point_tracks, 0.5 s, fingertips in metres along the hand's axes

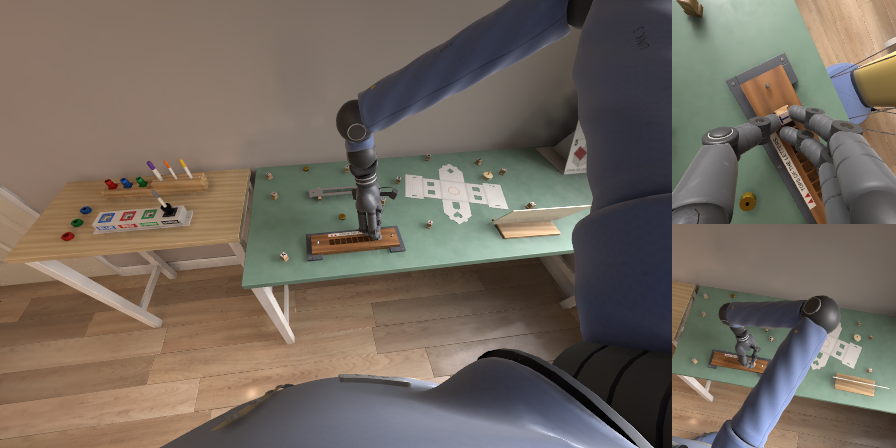R 126 22 792, 23 77 59, -42 63 -66, 3, tips 0 -15 176, 15 15 179, -15 5 176. Base. Camera 1484, 0 -62 -78
0: (368.6, 198.9, 0.721)
1: (375.1, 227.5, 0.799)
2: (372.9, 232.1, 0.784)
3 thumb: (0.000, -0.015, 0.176)
4 index: (0.015, 0.015, 0.179)
5 middle: (-0.015, 0.005, 0.176)
base: (0.000, 0.000, 0.000)

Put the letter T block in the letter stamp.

0: (368.9, 198.7, 0.721)
1: (373.7, 227.5, 0.801)
2: (371.8, 231.5, 0.788)
3 thumb: (0.000, -0.009, 0.174)
4 index: (0.015, 0.003, 0.175)
